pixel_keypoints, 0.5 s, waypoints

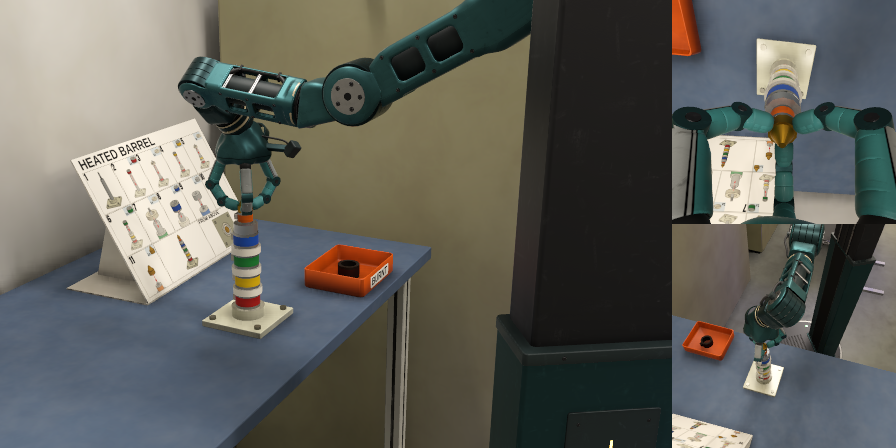R -157 -20 1464, 0 95 32, -76 21 -61, 21, tips 0 -20 136, 16 9 135, -16 9 135. Base. Camera 652, 0 -95 -32

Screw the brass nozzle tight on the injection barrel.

R408379501419475502399483498t500498500i501500500m499501500 B500500500
